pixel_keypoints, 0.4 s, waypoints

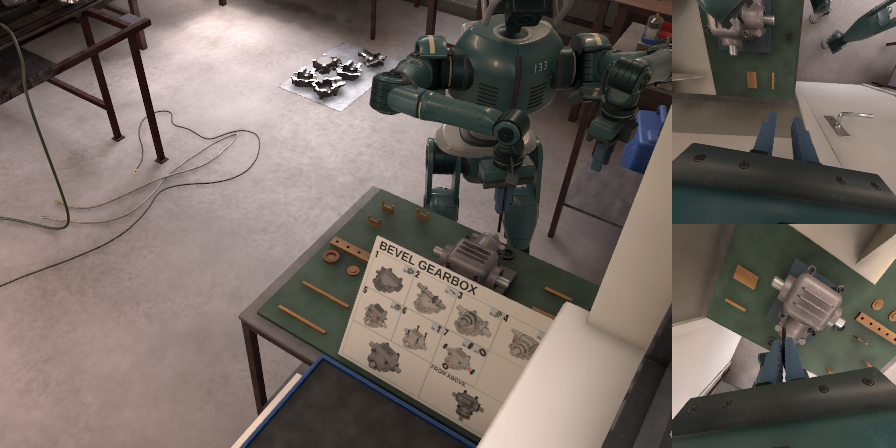R 378 -39 1527, 6 78 62, -99 12 -6, 6. L 563 -133 1428, 1 73 69, 71 -49 50, 22. Base. Camera 2157, -1 -72 -69

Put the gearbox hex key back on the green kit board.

R656389521659455516653460512 L770344506756402510745415510 B500500500
